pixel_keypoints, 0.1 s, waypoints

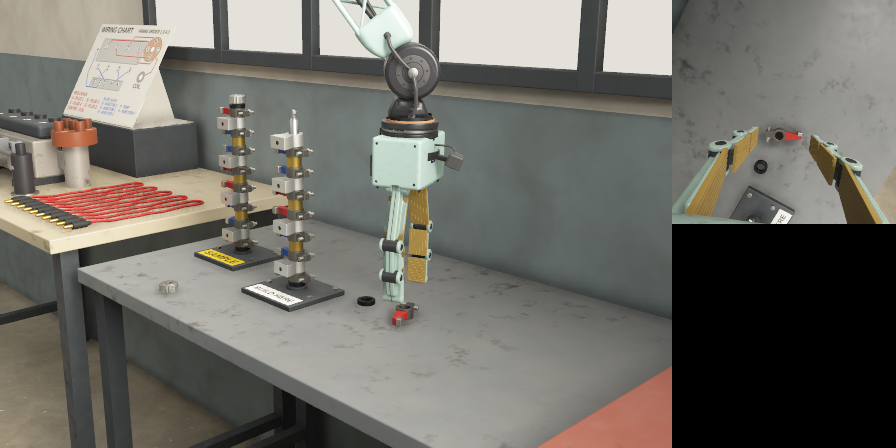R 115 90 1357, 0 97 25, -43 23 -87, 99. Camera 1227, -1 -97 -26

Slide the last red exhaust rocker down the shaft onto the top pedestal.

R569474500581564500555595500
